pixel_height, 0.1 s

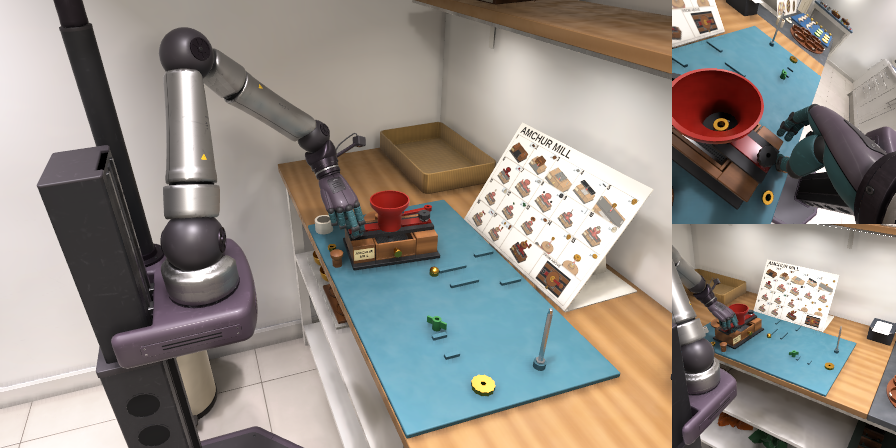R 6 638 1052, 13 99 5, 36 0 -93, 27, tips 10 28 123, 24 70 126, 6 70 125, -10 41 66, -21 40 59. Base. Camera 748, -3 51 86, 100 5 0

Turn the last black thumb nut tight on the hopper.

R354223110500500500506t502493501i500500500m500500500l499500499
